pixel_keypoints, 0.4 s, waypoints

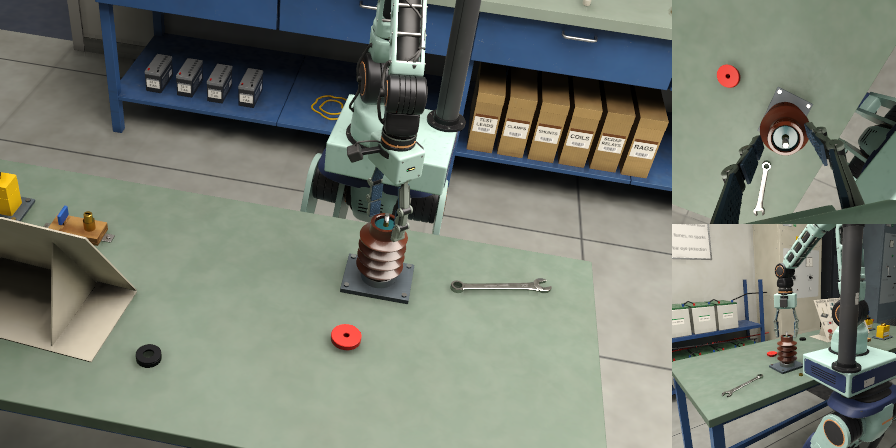R 97 -10 1643, -8 76 64, -51 -58 63, 73. Base. Camera 1205, 8 -76 -64

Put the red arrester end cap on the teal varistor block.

R551411458558512458529467461
